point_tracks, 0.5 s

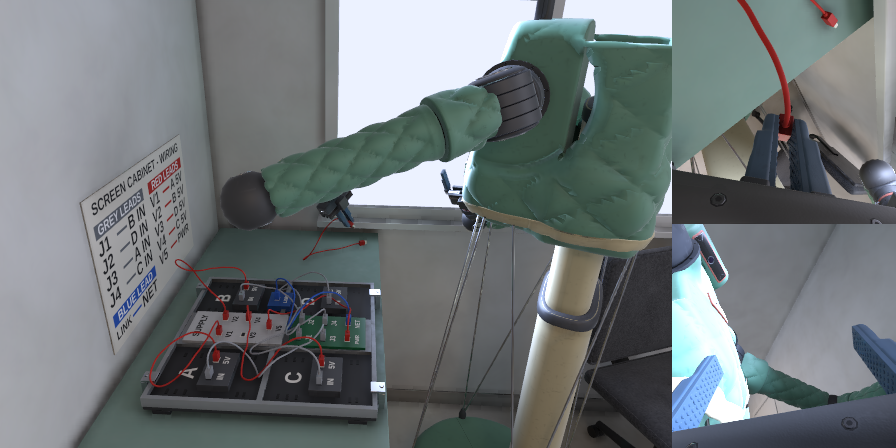R 395 -154 1522, -39 -66 -64, -79 -13 61, 110. L 39 -9 1560, 45 66 60, 60 -72 34, 11. Base. Camera 1664, 1 -91 -41
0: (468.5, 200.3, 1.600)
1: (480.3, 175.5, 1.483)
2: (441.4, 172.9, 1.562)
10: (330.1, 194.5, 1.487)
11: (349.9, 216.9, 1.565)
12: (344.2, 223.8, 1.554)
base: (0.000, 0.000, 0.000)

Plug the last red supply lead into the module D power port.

0: (468.5, 200.4, 1.598)
1: (480.3, 175.6, 1.481)
2: (441.3, 172.9, 1.560)
10: (328.0, 212.7, 1.332)
11: (341.0, 231.7, 1.433)
12: (334.9, 234.6, 1.433)
